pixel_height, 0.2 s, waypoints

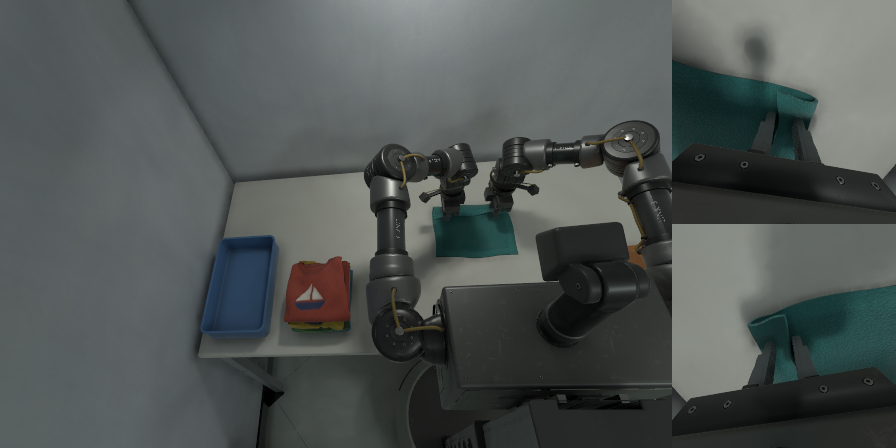R 379 1056 712, 1 100 5, -3 5 -100, 25. L 224 1056 712, 0 100 5, 4 -5 100, 25. Base. Camera 1074, -12 83 55, 99 14 0

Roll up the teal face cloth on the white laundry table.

R492208017500500501497 L445212017500500500497
